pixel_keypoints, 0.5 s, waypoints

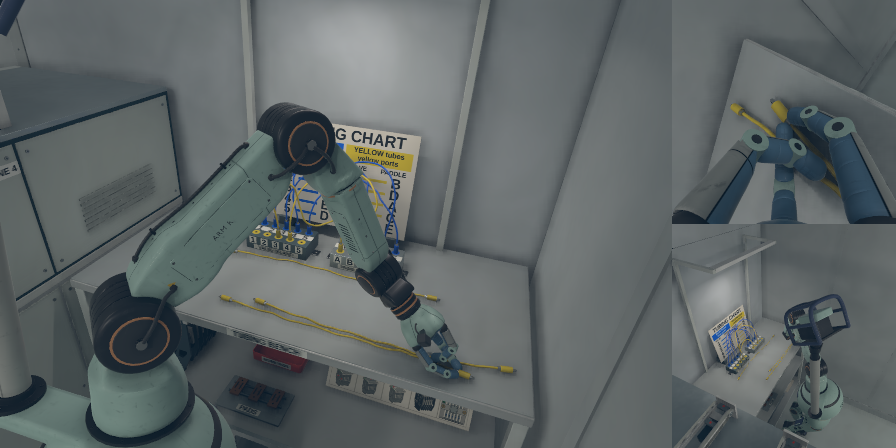R 248 294 910, 64 77 1, -59 49 64, 18, tips 0 28 102, 10 6 148, -9 6 148. Base. Camera 712, 4 -87 -49

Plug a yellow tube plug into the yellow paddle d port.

R582646500627708498611717502t500500498i496499500m491499500 B500500500
